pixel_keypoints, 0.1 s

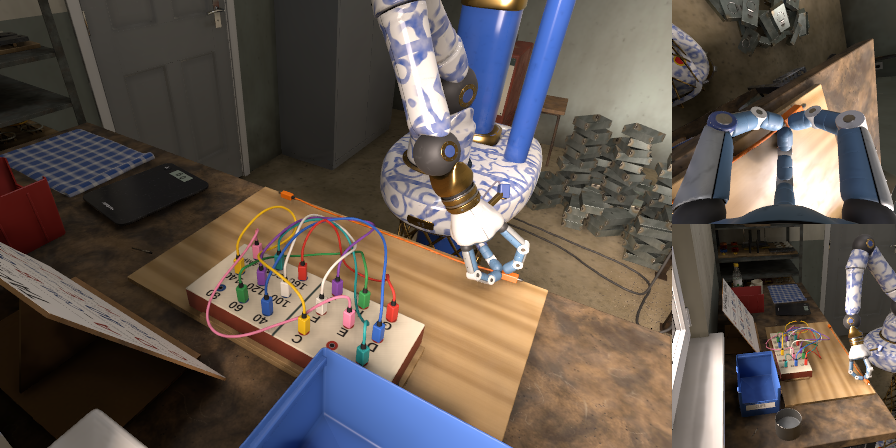R 292 87 763, 52 80 29, 5 31 -95, 8, tips 0 -10 133, 12 7 132, -10 7 134. Base. Camera 521, 3 -82 -58

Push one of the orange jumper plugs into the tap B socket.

R634491500661569495666577505t500503497i493496497m505496496 B500500500
